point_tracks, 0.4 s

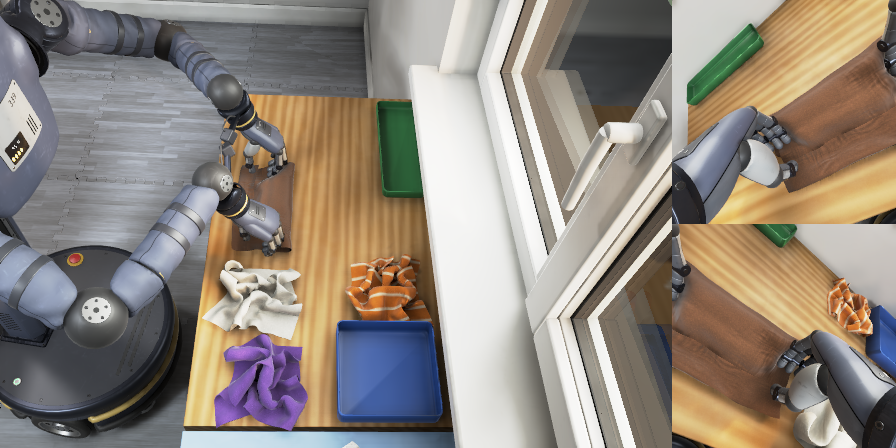R -168 29 1292, -24 53 81, 97 13 20, 25, tips 15 27 124, 21 68 125, 4 67 125, -13 67 122, -27 70 109. L -171 -125 1405, -24 62 75, -97 -13 -20, 26, tips 15 -26 124, 21 -68 125, 4 -67 125, -12 -68 122, -27 -70 109. Base. Camera 1846, 5 -59 -80
0: (263.7, 204.8, 1.195)
1: (245.0, 235.2, 1.288)
2: (266.4, 237.8, 1.297)
3: (0.015, 0.027, 0.124)
4: (0.021, 0.068, 0.125)
5: (0.004, 0.067, 0.125)
6: (-0.013, 0.067, 0.122)
7: (-0.027, 0.070, 0.109)
10: (268.8, 130.9, 1.315)
11: (250.8, 167.4, 1.400)
12: (270.7, 170.3, 1.409)
13: (0.015, -0.026, 0.124)
14: (0.021, -0.068, 0.125)
15: (0.004, -0.067, 0.125)
16: (-0.012, -0.068, 0.122)
17: (-0.027, -0.070, 0.109)
base: (0.000, 0.000, 0.000)

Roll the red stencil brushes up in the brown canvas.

0: (259.7, 205.0, 1.196)
1: (244.4, 236.2, 1.291)
2: (266.6, 238.2, 1.298)
4: (0.022, 0.069, 0.126)
5: (0.004, 0.068, 0.125)
6: (-0.013, 0.068, 0.122)
10: (265.2, 131.2, 1.315)
11: (250.1, 168.4, 1.403)
12: (271.3, 170.7, 1.410)
14: (0.021, -0.069, 0.125)
15: (0.004, -0.069, 0.125)
